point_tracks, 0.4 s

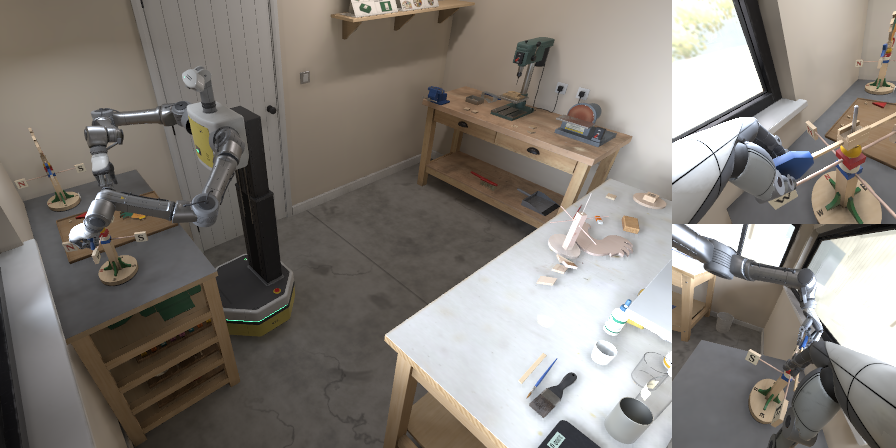R -963 -159 1724, 12 83 55, 23 51 -83, 104, tips 9 -10 133, 25 112 135, 7 112 135, -11 44 71. L -930 75 1519, -8 55 83, 98 -9 16, 7, tips 17 -39 135, 26 -63 135, 7 -62 135, -11 -47 60. Base. Camera 2081, 0 -81 -59
0: (100.7, 161.1, 1.658)
1: (116.1, 180.3, 1.775)
2: (109.5, 192.8, 1.673)
3: (0.009, -0.010, 0.133)
4: (0.025, 0.112, 0.135)
5: (0.007, 0.112, 0.135)
6: (-0.011, 0.044, 0.071)
10: (77.2, 225.5, 1.420)
11: (95.4, 242.2, 1.522)
12: (87.8, 243.0, 1.517)
13: (0.017, -0.039, 0.135)
14: (0.026, -0.063, 0.135)
15: (0.007, -0.062, 0.135)
16: (-0.011, -0.047, 0.060)
base: (0.000, 0.000, 0.000)

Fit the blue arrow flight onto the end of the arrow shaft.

3: (0.009, -0.011, 0.133)
10: (77.2, 225.5, 1.420)
11: (95.6, 242.2, 1.522)
12: (87.5, 243.0, 1.517)
13: (0.017, -0.038, 0.135)
14: (0.026, -0.064, 0.135)
15: (0.007, -0.063, 0.135)
